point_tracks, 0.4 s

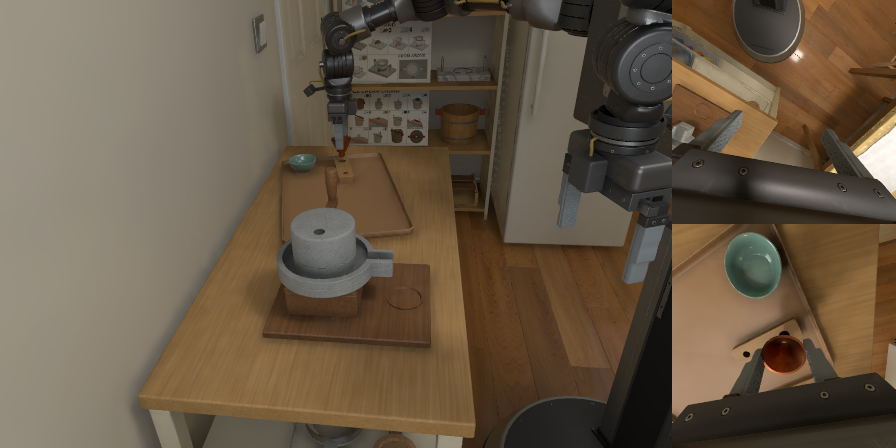R 14 -227 1415, 5 86 50, 16 -50 85, 53. L 304 21 602, 5 86 50, 22 48 -85, 110. Camera 605, -5 -86 -51
0: (338.2, 96.2, 1.355)
1: (338.2, 144.7, 1.384)
2: (342.1, 134.8, 1.446)
10: (620.1, 144.2, 0.541)
11: (637.0, 273.0, 0.547)
12: (563.9, 215.1, 0.657)

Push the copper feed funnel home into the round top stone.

0: (335.8, 88.0, 1.258)
1: (336.2, 139.3, 1.293)
2: (339.8, 130.7, 1.344)
10: (620.1, 144.3, 0.541)
11: (637.0, 273.2, 0.546)
12: (563.8, 215.2, 0.657)
